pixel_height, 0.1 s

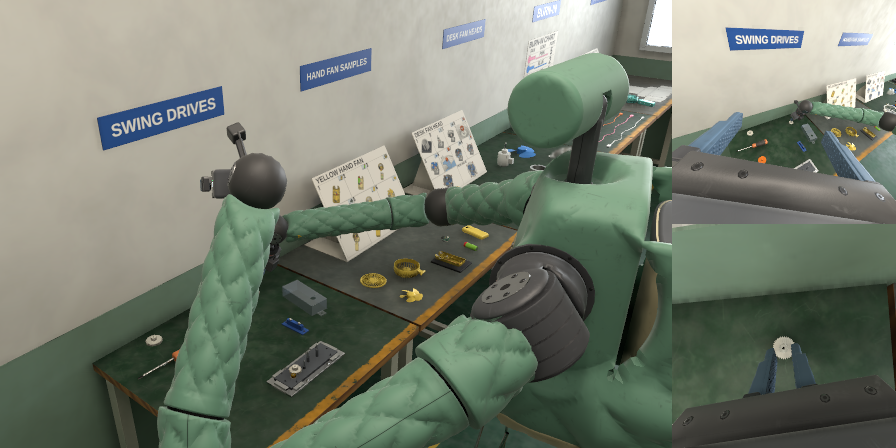R -249 971 1571, -32 93 19, 50 0 87, 21. L -181 432 1029, -29 39 87, 96 10 28, 110. Base. Camera 1022, 0 45 90, 100 0 0

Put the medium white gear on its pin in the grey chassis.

R254281045500500500505 L237184591 B500500500
